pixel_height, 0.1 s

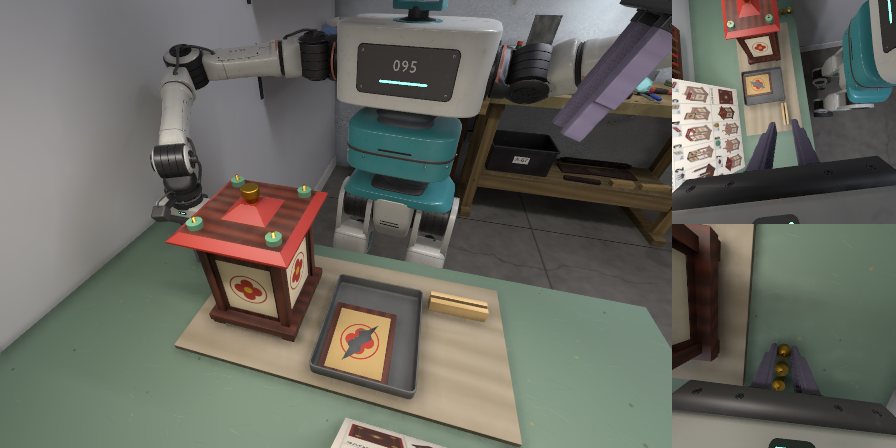R -309 536 542, 0 100 0, -97 0 26, 25. L 297 142 384, -30 95 8, 26 0 97, 28. Base. Camera 552, 0 62 78, 100 -1 0

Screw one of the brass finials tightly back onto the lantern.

R204250039500500500494 L571122409 B500500500
